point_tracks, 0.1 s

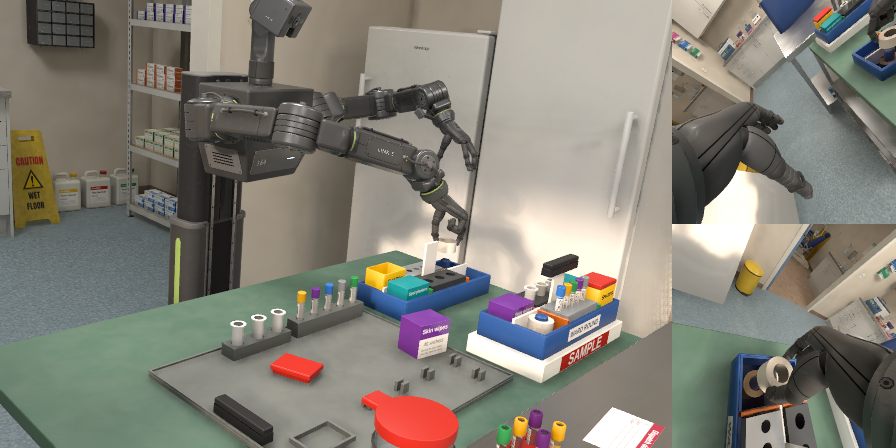R 260 38 1622, -10 96 27, 98 4 20, 25, tips 12 13 104, 12 62 105, 6 38 53, -8 36 47, -18 35 43. L 323 -164 1917, -9 96 27, -82 -22 53, 81, tips 13 10 103, 18 -89 104, 3 -90 105, -11 -90 102, -24 -88 86. Base. Camera 552, 9 -96 -27
0: (454.1, 189.2, 1.590)
1: (437.7, 239.0, 1.618)
2: (455.9, 239.8, 1.626)
3: (0.012, 0.013, 0.104)
4: (0.012, 0.062, 0.105)
5: (0.006, 0.038, 0.053)
6: (-0.008, 0.036, 0.047)
7: (-0.018, 0.035, 0.043)
10: (458.5, 119.5, 1.886)
11: (436.1, 160.0, 1.944)
12: (469.4, 166.5, 1.891)
13: (0.013, 0.010, 0.103)
14: (0.018, -0.089, 0.104)
15: (0.003, -0.090, 0.105)
16: (-0.011, -0.090, 0.102)
17: (-0.024, -0.088, 0.086)
base: (0.000, 0.000, 0.000)

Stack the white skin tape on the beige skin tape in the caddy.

0: (452.9, 194.7, 1.594)
1: (440.0, 244.6, 1.623)
2: (451.9, 245.0, 1.628)
3: (0.013, 0.026, 0.102)
4: (0.014, 0.050, 0.102)
6: (-0.009, 0.036, 0.047)
7: (-0.018, 0.035, 0.042)
10: (458.5, 119.5, 1.886)
11: (436.1, 160.0, 1.945)
12: (469.4, 166.5, 1.891)
